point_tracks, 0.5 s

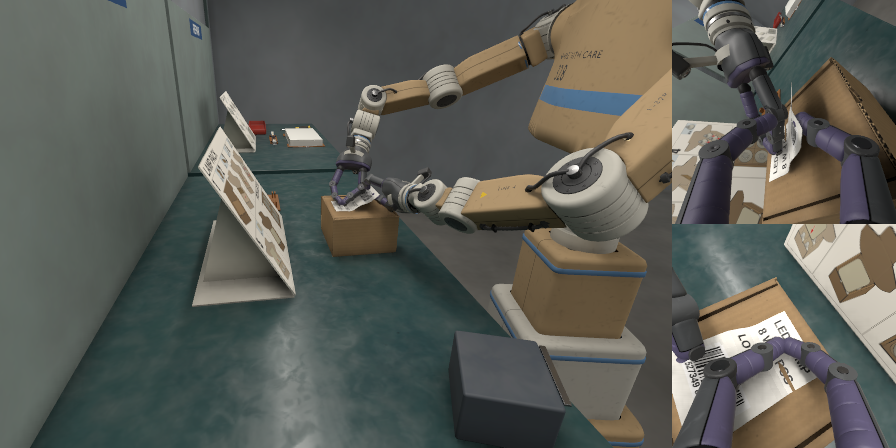R 16 -59 945, -27 89 -37, -94 -15 31, 0, tips 0 -6 145, 0 5 146. L 87 -80 922, -44 -17 88, 59 69 42, 14, tips 0 17 145, 0 -14 146. Base. Camera 422, 2 -92 -39
0: (353.7, 159.2, 0.989)
1: (345.5, 199.9, 0.942)
2: (337.8, 198.8, 0.948)
3: (0.000, -0.006, 0.145)
4: (0.000, 0.005, 0.146)
10: (400.1, 195.3, 0.816)
11: (374.8, 195.2, 0.929)
12: (367.0, 185.0, 0.915)
13: (0.000, 0.017, 0.145)
14: (0.000, -0.014, 0.146)
base: (0.000, 0.000, 0.000)

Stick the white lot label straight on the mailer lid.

0: (353.6, 161.3, 0.991)
1: (345.4, 202.1, 0.944)
2: (337.8, 201.0, 0.951)
3: (0.000, 0.012, 0.135)
4: (0.000, -0.023, 0.129)
10: (399.7, 194.2, 0.816)
11: (374.6, 194.4, 0.929)
12: (366.5, 183.8, 0.914)
13: (0.000, 0.018, 0.147)
14: (0.000, -0.013, 0.146)
